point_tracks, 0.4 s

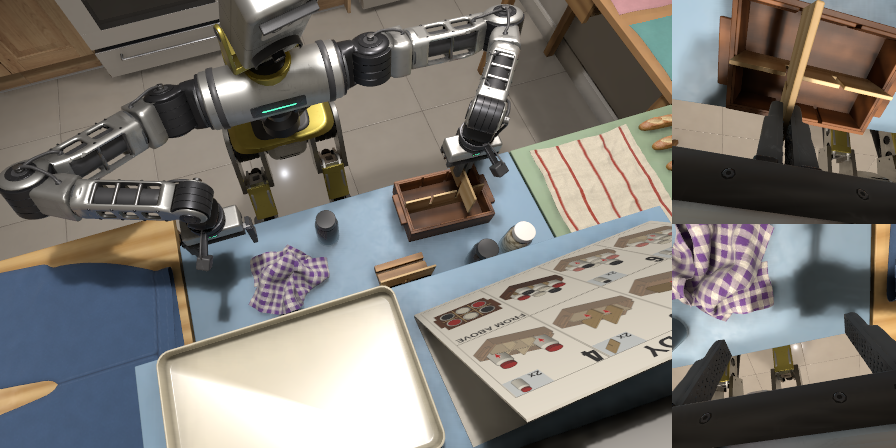R -233 44 935, 4 39 92, -96 27 -7, 110. L 287 -124 1010, 4 39 92, -97 23 -6, 5. Base. Camera 1849, -4 -39 -92
0: (208.3, 221.4, 0.825)
1: (255.2, 235.1, 0.940)
2: (195.5, 252.0, 0.930)
10: (472.7, 140.0, 0.899)
11: (454.5, 170.5, 1.009)
12: (464.7, 168.1, 1.011)
base: (0.000, 0.000, 0.000)

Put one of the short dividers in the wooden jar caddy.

10: (471.5, 142.9, 0.908)
11: (454.5, 172.7, 1.018)
12: (462.9, 170.8, 1.019)
